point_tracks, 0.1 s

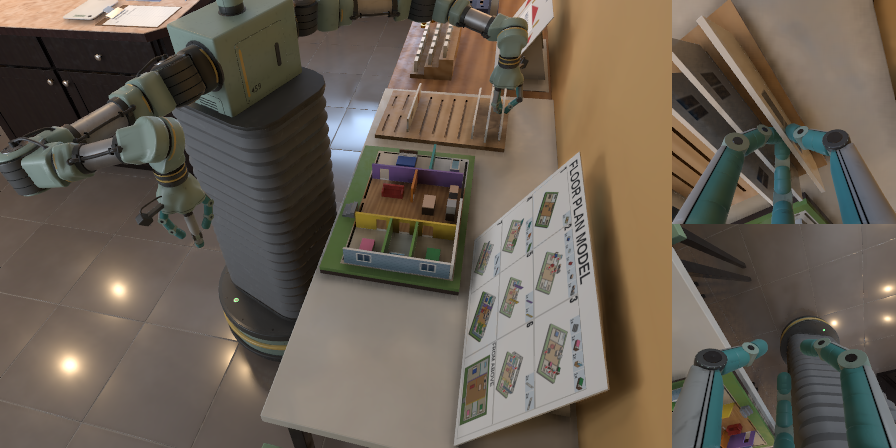R -297 18 1036, 7 71 70, -46 -60 65, 44, tips 0 -30 147, 26 15 147, -26 15 147. L 518 -357 1531, 12 71 69, 95 13 -29, 1, tips 0 10 145, 4 -6 143, -6 -6 143. Base. Camera 928, -8 -71 -70
0: (177.0, 188.4, 0.952)
1: (198.2, 240.9, 1.015)
2: (190.1, 222.3, 1.057)
3: (0.000, -0.030, 0.147)
4: (0.026, 0.015, 0.147)
5: (-0.026, 0.015, 0.147)
10: (506.3, 72.7, 1.448)
11: (505.0, 108.5, 1.528)
12: (497.9, 108.1, 1.534)
13: (0.000, 0.010, 0.145)
14: (0.004, -0.006, 0.143)
15: (-0.006, -0.006, 0.143)
base: (0.000, 0.000, 0.000)

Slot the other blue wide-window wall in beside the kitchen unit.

0: (177.0, 188.3, 0.952)
1: (198.3, 240.8, 1.015)
2: (190.1, 222.2, 1.057)
4: (0.025, 0.015, 0.147)
10: (507.8, 62.8, 1.426)
11: (510.0, 100.0, 1.503)
12: (495.7, 99.2, 1.515)
13: (0.000, -0.013, 0.129)
14: (-0.020, 0.011, 0.121)
15: (0.018, 0.010, 0.122)
